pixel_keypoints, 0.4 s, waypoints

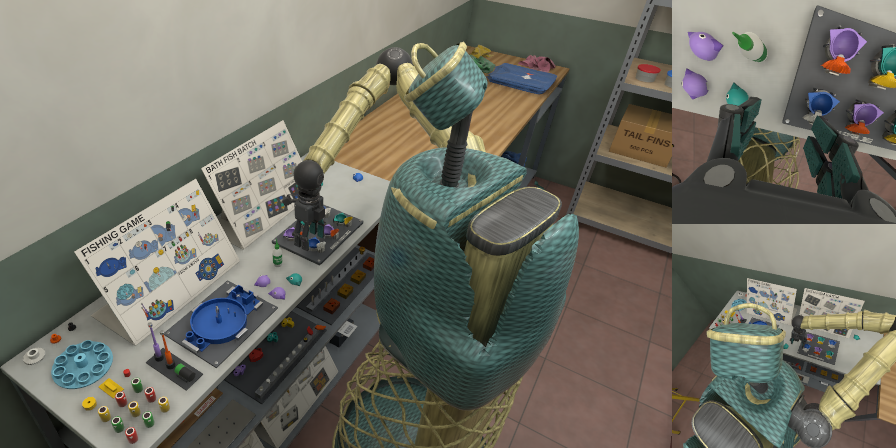R -84 43 1626, -2 79 61, 57 -49 66, 68. Camera 1137, 3 -79 -61

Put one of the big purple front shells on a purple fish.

R437504451429561452448539453
